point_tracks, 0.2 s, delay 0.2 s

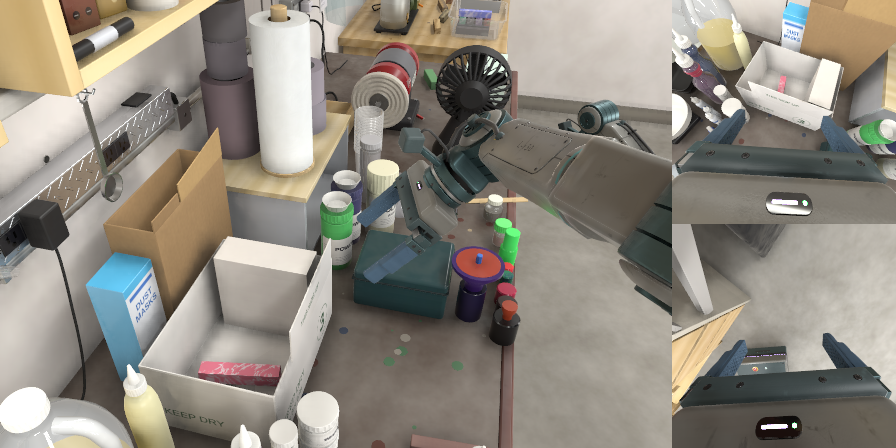R 618 -87 1441, 0 80 61, 86 -30 40, 110. L 48 27 762, -71 58 40, -4 -60 80, 110. Camera 1656, 0 -80 -61
0: (586.8, 148.7, 1.368)
1: (556.4, 196.6, 1.415)
2: (591.2, 182.5, 1.467)
10: (438.4, 189.1, 0.714)
11: (365.7, 214.4, 0.814)
12: (374.7, 274.5, 0.710)

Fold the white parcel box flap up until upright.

0: (587.0, 148.7, 1.368)
1: (556.4, 196.6, 1.415)
2: (591.3, 182.5, 1.467)
10: (435.9, 131.7, 0.666)
11: (373.3, 176.6, 0.777)
12: (385.4, 234.0, 0.673)
